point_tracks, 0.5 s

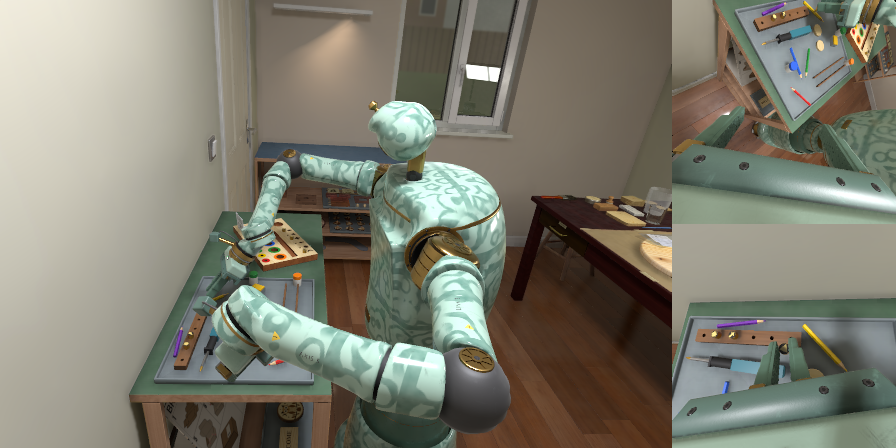R -341 183 1108, -64 75 14, -29 -41 86, 14. L -146 227 727, -13 47 87, 65 -63 43, 105. Base. Camera 735, 6 -91 -41
0: (237.3, 257.3, 1.092)
1: (210.8, 293.2, 1.094)
2: (210.5, 286.3, 1.123)
10: (250.3, 333.5, 0.622)
11: (278.5, 323.2, 0.754)
12: (227.5, 376.5, 0.699)
base: (0.000, 0.000, 0.000)

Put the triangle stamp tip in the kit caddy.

0: (256.5, 238.9, 1.195)
1: (231.7, 270.0, 1.206)
2: (232.4, 264.5, 1.235)
10: (250.4, 333.3, 0.622)
11: (278.6, 323.2, 0.754)
12: (227.6, 376.4, 0.699)
